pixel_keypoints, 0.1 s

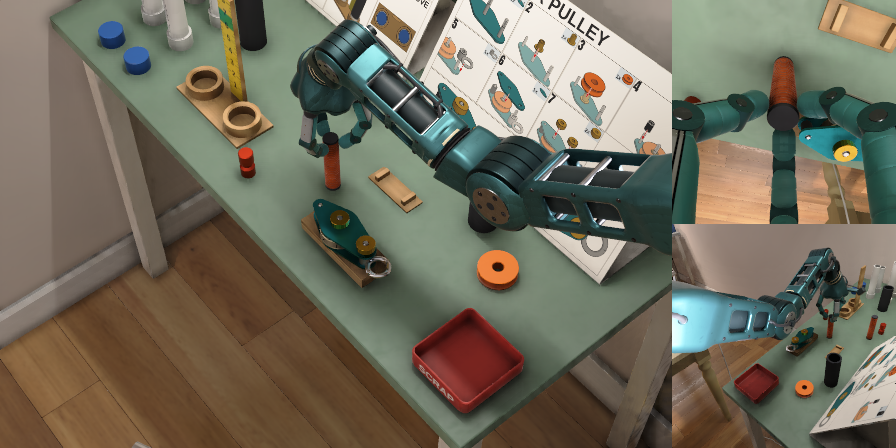R -9 -122 1608, 3 60 80, 42 71 -56, 24, tips 0 -22 152, 17 10 152, -16 9 151. Base. Camera 1316, -3 -60 -80

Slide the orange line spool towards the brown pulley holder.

R490284500485353502501391498t500495500i505503500m494504501 B500500500
